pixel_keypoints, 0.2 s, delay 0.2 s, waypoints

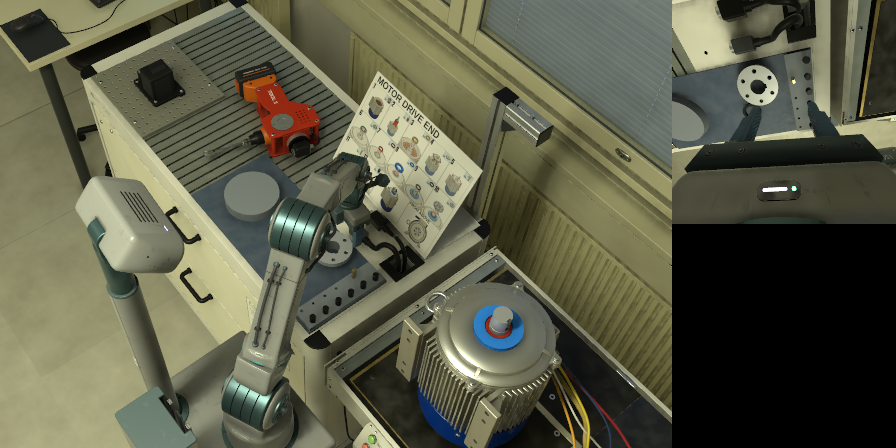R 29 16 1973, -1 59 80, 53 69 -50, 67. Base. Camera 1798, 2 -59 -81

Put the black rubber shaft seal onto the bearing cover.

R494468521484493521504533520 B500500500
